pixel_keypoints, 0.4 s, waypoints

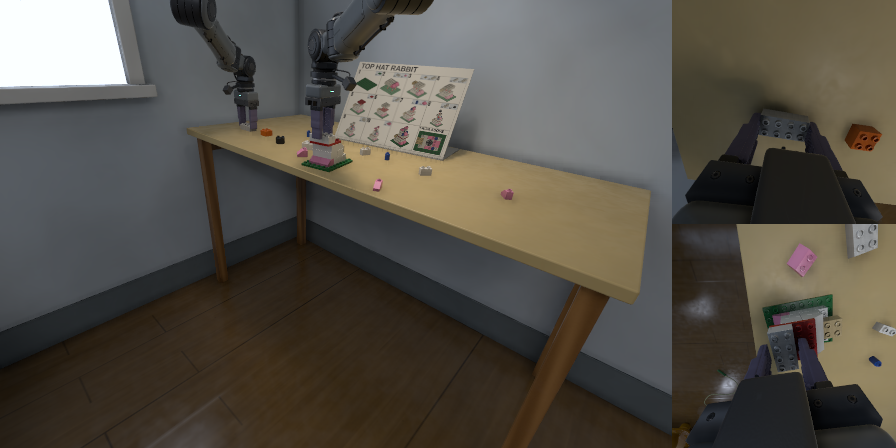R -37 -248 894, -5 89 46, 54 -36 76, 40. L -348 -395 1298, -5 89 46, 74 35 -58, 62. Base. Camera 1026, 5 -89 -46

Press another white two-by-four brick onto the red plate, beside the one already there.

R490281483480356482497351486 L411288476419340479409337475 B500500500
